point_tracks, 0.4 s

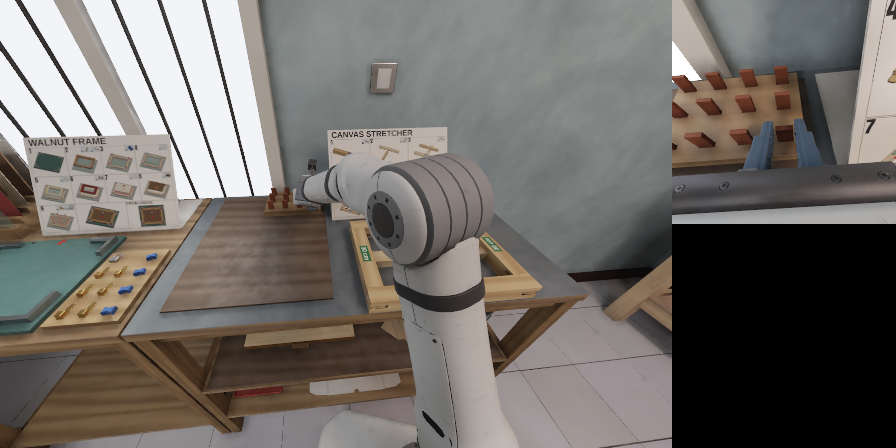R -81 -87 784, -8 -2 100, 100 -6 7, 22. Base. Camera 461, 0 -80 -60
0: (310.9, 194.7, 0.664)
1: (306.0, 198.5, 0.782)
2: (317.9, 197.9, 0.785)
base: (0.000, 0.000, 0.000)

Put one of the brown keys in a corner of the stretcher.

0: (310.9, 194.5, 0.664)
1: (306.8, 198.3, 0.782)
2: (317.1, 197.8, 0.785)
